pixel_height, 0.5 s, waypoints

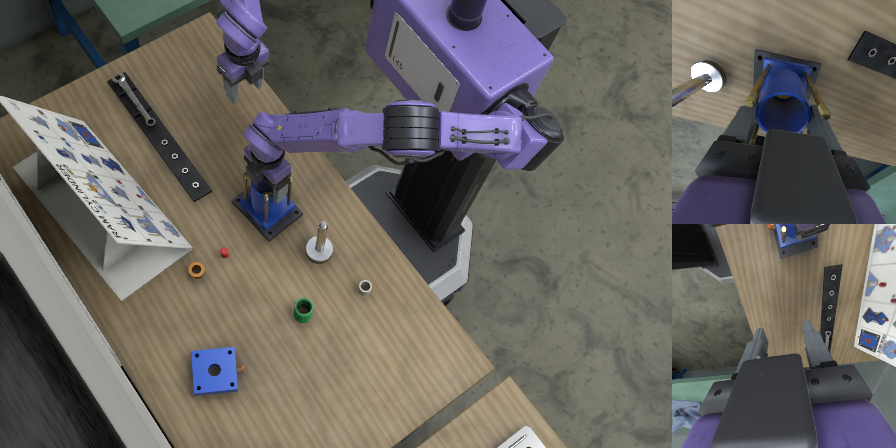R -68 1426 944, 0 100 0, -77 0 -64, 52. L -13 1561 791, 0 100 0, -69 0 73, 70. Base. Camera 1688, 8 91 41, 100 -9 0

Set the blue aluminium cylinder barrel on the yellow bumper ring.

R243087262 L266183125500500500512 B500500500
